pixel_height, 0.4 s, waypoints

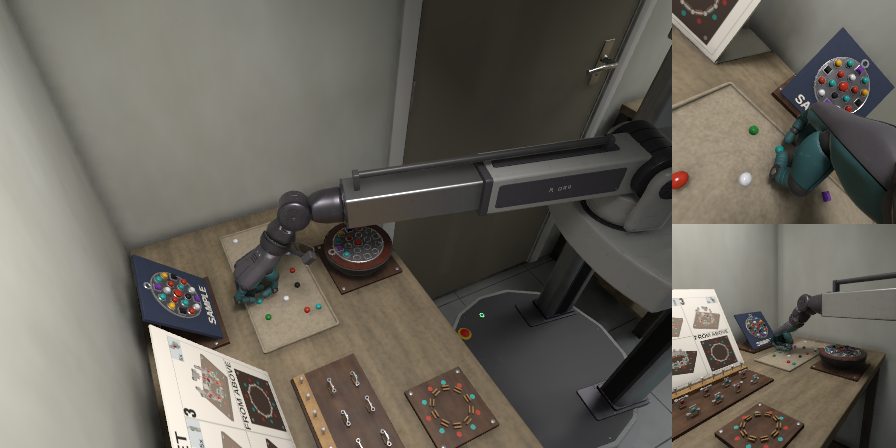R -172 818 607, 0 100 0, -85 0 -53, 1, tips 18 33 104, 18 63 105, 7 36 87, -8 31 78, -18 32 70. Base. Camera 828, 0 69 72, 100 0 0

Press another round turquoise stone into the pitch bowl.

R259302002500500500499t499503499i500497499m500500499r500500500l500501500 B500500500
